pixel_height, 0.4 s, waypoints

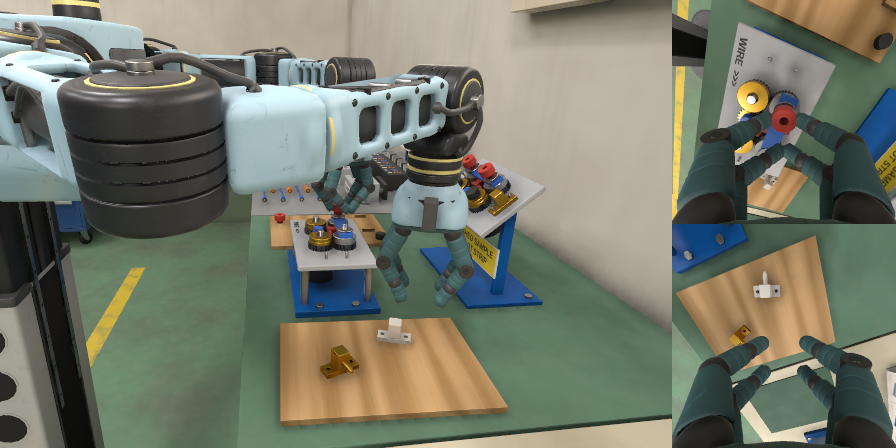R 113 256 493, 1 100 1, 98 0 -20, 31, tips 19 -23 131, 19 24 131, -19 23 131, -19 -23 131. L 22 250 786, -1 100 0, 87 1 49, 19, tips 18 17 129, 19 -18 130, -19 -6 126, -19 5 126. Base. Camera 392, 1 34 94, 100 -3 0

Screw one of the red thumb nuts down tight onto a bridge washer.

R421285136500500500499t500499500i500500501m500500500r500500500 L332205141500620500485t500483493i500526488m500512493r500489494 B500500500
